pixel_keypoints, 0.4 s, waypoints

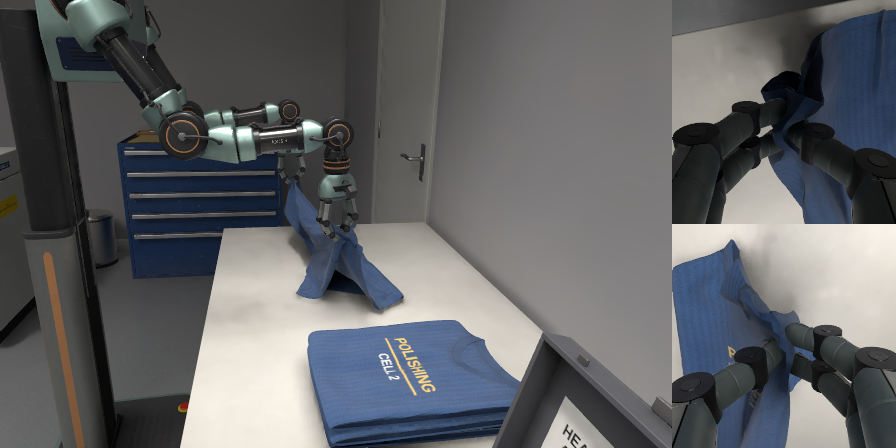R 5 23 1130, 2 95 32, -88 17 -45, 0, tips 0 -8 145, 12 9 146, -12 8 146. L -152 -150 1659, 2 95 31, 100 0 -7, 0, tips 0 8 145, 12 -5 146, -12 -5 146. Base. Camera 559, 2 -95 -31

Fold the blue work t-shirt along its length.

R500438500t500528483i500479489m500478488 L453381500t500472482i500522489m500521489
